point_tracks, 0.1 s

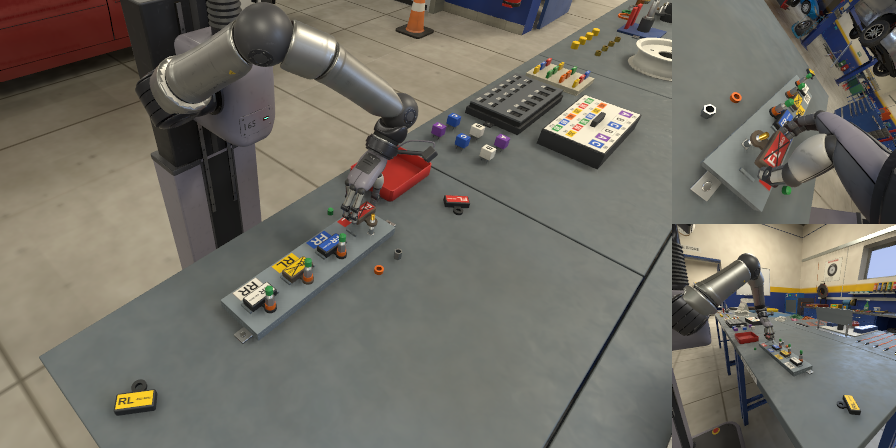R 55 -30 934, -4 73 68, -68 47 -56, 52, tips 13 9 105, 20 74 106, 6 73 105, -9 34 51. Base. Camera 1524, 4 -74 -68
0: (367.9, 158.8, 0.852)
1: (373.7, 200.1, 0.954)
2: (350.4, 216.5, 0.914)
3: (0.013, 0.009, 0.105)
4: (0.020, 0.074, 0.106)
5: (0.006, 0.073, 0.105)
6: (-0.009, 0.034, 0.051)
base: (0.000, 0.000, 0.000)

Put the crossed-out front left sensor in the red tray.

0: (369.4, 145.7, 0.835)
1: (372.8, 190.9, 0.932)
2: (354.1, 203.8, 0.900)
3: (0.013, 0.020, 0.104)
4: (0.020, 0.070, 0.106)
5: (0.006, 0.067, 0.104)
6: (-0.009, 0.034, 0.049)
